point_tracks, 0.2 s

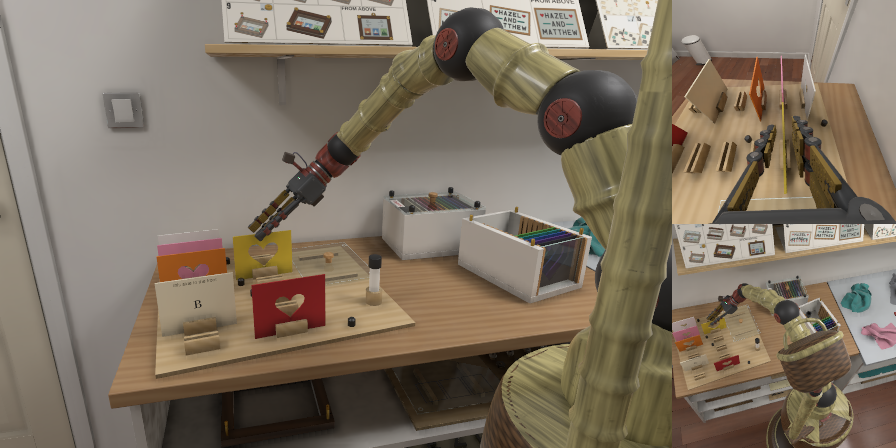R -177 15 1058, -71 70 -2, -33 -31 89, 26. Base. Camera 487, 0 -95 -32
0: (296.7, 193.8, 1.061)
1: (262.6, 232.3, 1.038)
2: (259.0, 226.1, 1.079)
base: (0.000, 0.000, 0.000)

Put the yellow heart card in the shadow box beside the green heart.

0: (296.7, 194.8, 1.061)
1: (262.7, 233.4, 1.038)
2: (259.1, 227.1, 1.079)
